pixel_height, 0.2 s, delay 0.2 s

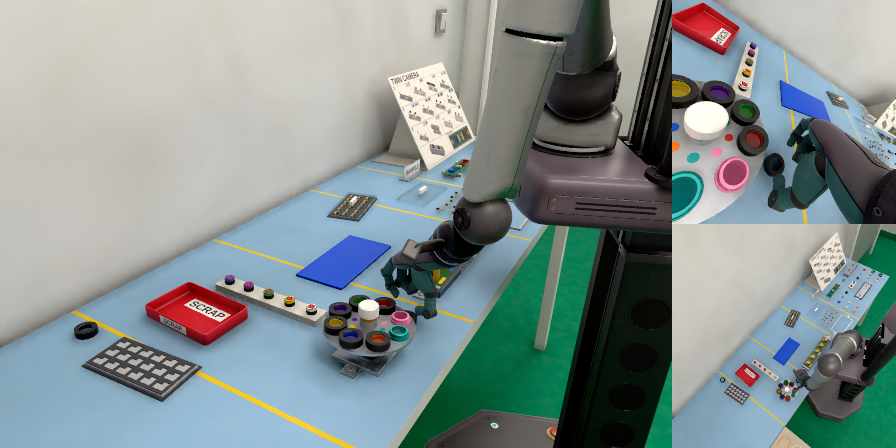R 118 489 762, -2 100 3, -56 -4 83, 29, tips 16 17 107, 16 77 108, 6 43 74, -10 40 66, -21 39 60. Base. Camera 517, 0 41 91, 100 0 0

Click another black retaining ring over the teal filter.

R405318004500500500501t500500500i501500500m500500500r500500500l499500500 B500500500
